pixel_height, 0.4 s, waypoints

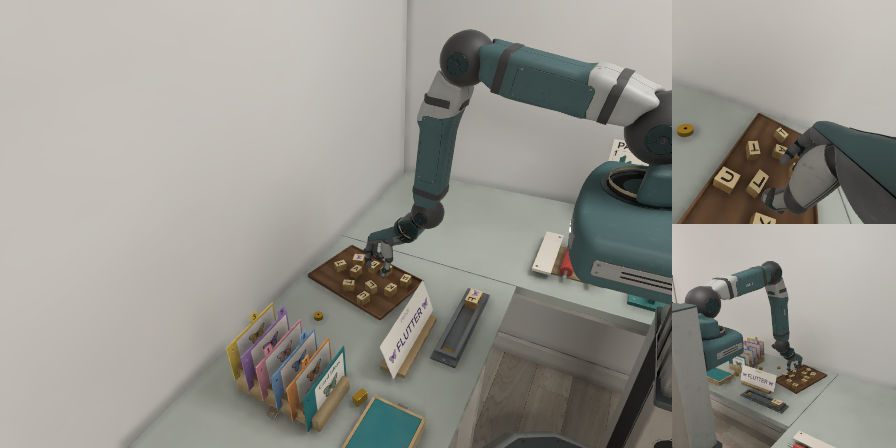R 60 772 973, -19 97 -14, -58 0 81, 25, tips 15 19 125, 15 75 125, 7 43 74. Camera 847, -3 54 84, 100 6 0

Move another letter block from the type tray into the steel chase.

R373270066500500500499t500500499i500501500m500500499
